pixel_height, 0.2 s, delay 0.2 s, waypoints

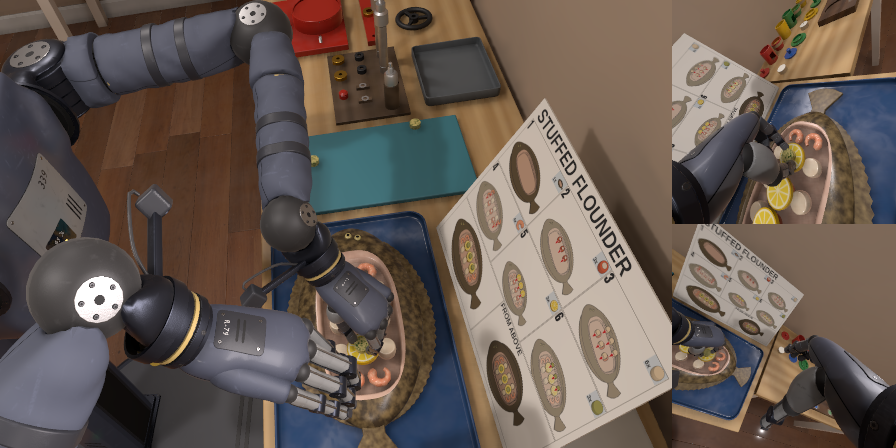R -106 514 226, 0 100 0, 100 0 0, 96, tips 15 -12 123, 21 106 124, 4 106 125, -13 107 122, -28 104 102. L -48 758 380, 0 100 0, -80 0 59, 8, tips 15 -30 124, 15 -62 125, 7 -45 63, -10 -42 56, -22 -42 51. Base. Camera 824, -9 78 62, 99 11 0

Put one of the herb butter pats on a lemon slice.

R285375311 L360339072500501500506t500504500i500496500m500500500r501501501l501501501 B500500500
